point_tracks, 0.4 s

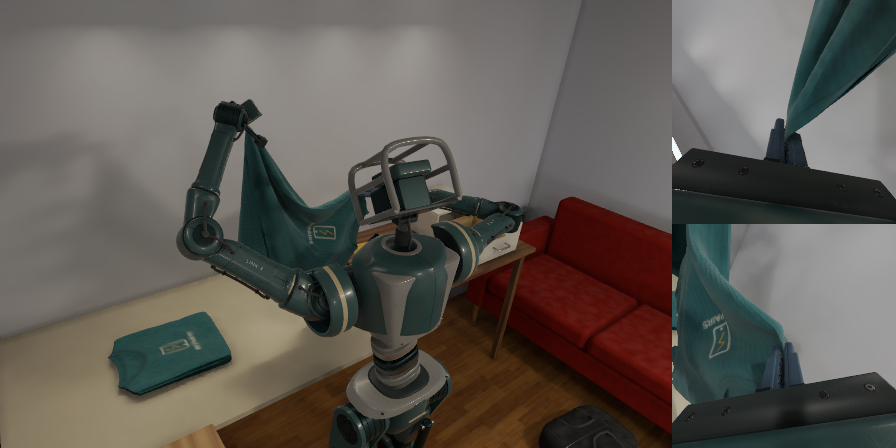R 88 -114 1647, -96 -3 27, 9 -97 21, 4. L -254 -288 1283, -3 -18 98, -83 55 8, 2. Base. Camera 1944, 5 -89 -46
0: (392.9, 191.5, 1.615)
1: (359.2, 194.3, 1.645)
2: (359.7, 187.9, 1.650)
10: (236.0, 117.6, 1.165)
11: (240.7, 121.9, 1.284)
12: (247.2, 117.4, 1.282)
base: (0.000, 0.000, 0.000)

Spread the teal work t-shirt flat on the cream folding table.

0: (398.4, 167.5, 1.586)
1: (365.8, 173.3, 1.634)
2: (365.7, 167.7, 1.635)
10: (228.6, 126.4, 1.169)
11: (231.9, 131.9, 1.287)
12: (237.8, 128.0, 1.287)
